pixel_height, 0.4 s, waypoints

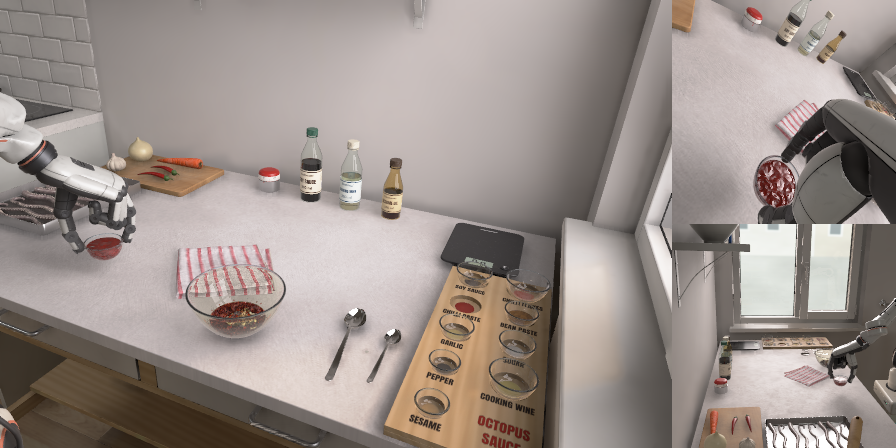R -441 485 888, 0 100 1, 85 0 53, 43, tips 21 22 177, 21 110 178, 9 62 91, -14 58 81, -31 59 73. Base. Camera 568, 2 44 90, 100 -5 0

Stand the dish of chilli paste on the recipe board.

R103238083500500500486t500513499i501486499m500503498r500502499l501500500 B500500500
